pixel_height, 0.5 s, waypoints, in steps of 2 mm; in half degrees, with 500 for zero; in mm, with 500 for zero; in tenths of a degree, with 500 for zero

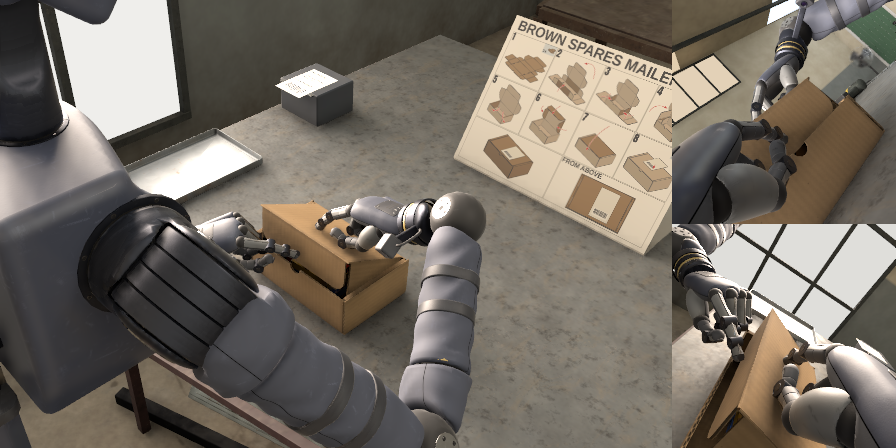R 34 748 901, -31 93 19, -60 -35 72, 0, tips 33 78 95, 28 111 121, 5 40 64, -10 37 59, -22 38 55. L -96 795 921, 74 65 15, -66 75 6, 0, tips 33 -78 94, 29 -107 122, 5 -40 64, -10 -38 58, -22 -38 54. Base. Camera 1565, 1 61 79, 100 -1 0

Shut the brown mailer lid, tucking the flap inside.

R345258406501505497500t500500500i502495502m500500500r500500500l500500500 L266271380500499501500i497498499m500500500r500500500l500500500 B500500500
